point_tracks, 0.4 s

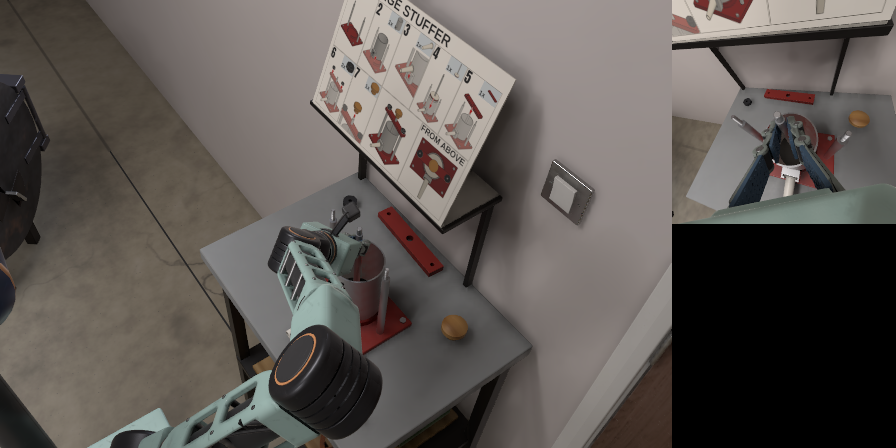R 40 38 1284, 37 -2 93, 85 41 -33, 13. Base. Camera 1224, 1 -65 -76
0: (332.6, 246.4, 1.172)
1: (348.7, 239.2, 1.289)
2: (363.6, 246.5, 1.278)
base: (0.000, 0.000, 0.000)

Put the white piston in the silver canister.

0: (332.8, 245.8, 1.172)
1: (343.7, 236.7, 1.293)
2: (369.0, 249.0, 1.274)
